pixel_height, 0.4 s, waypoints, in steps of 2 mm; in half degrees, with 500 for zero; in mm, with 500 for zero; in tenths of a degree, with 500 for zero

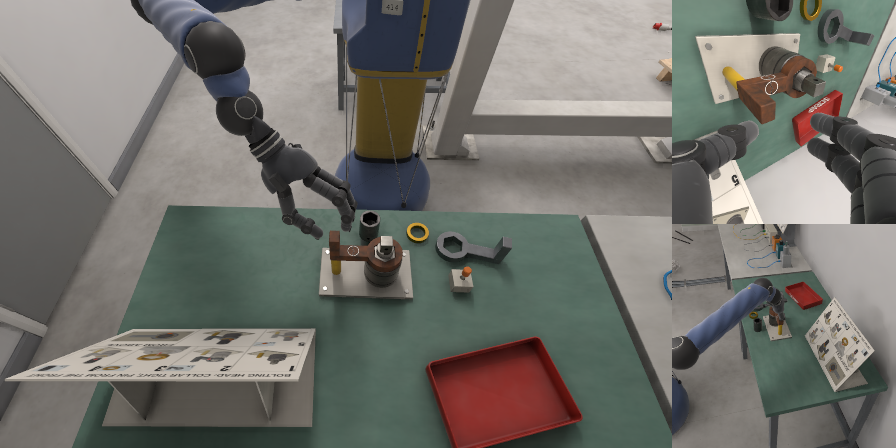R -24 566 381, 55 75 -36, 80 -60 -4, 55, tips 0 -39 177, 15 38 178, -15 38 178. Base. Camera 1634, -2 83 56, 100 2 0

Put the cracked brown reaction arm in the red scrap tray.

R331237507500501499500t500500500i500500500m500500500 B500500500
